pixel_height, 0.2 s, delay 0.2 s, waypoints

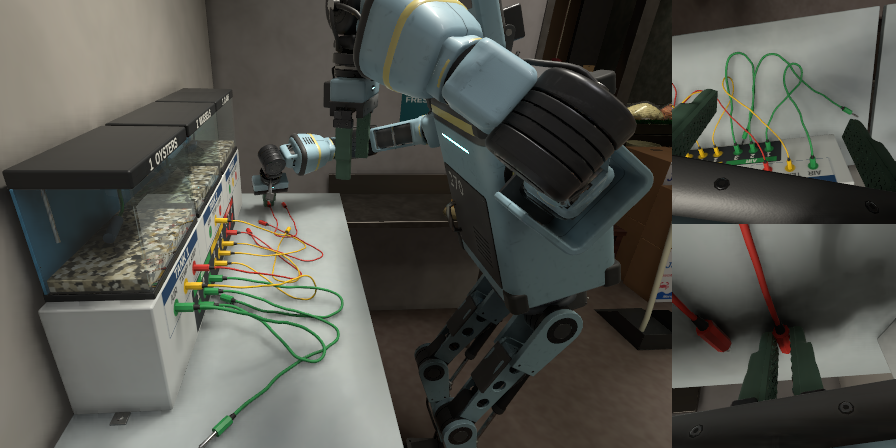R -218 528 1292, -15 87 47, -94 2 -34, 12. L 32 172 602, 1 100 0, -27 0 -96, 110. Base. Camera 545, 1 42 91, 100 -3 0

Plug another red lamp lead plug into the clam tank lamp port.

R267197037500500500488 L353159373 B500500500
